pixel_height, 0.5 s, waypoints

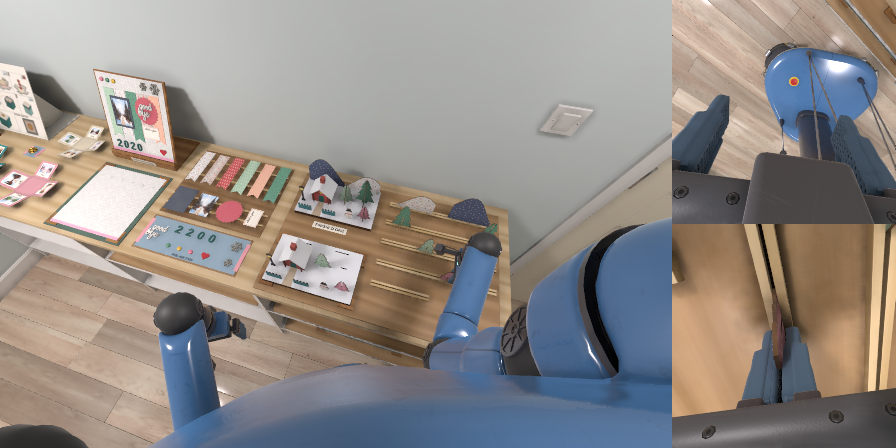R 380 859 342, 0 100 0, 30 0 96, 7. L -285 743 141, 1 100 0, 98 -1 22, 94. Base. Camera 898, 0 84 54, 100 0 0

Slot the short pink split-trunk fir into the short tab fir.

R450271100500480500493 L221337156 B500500500
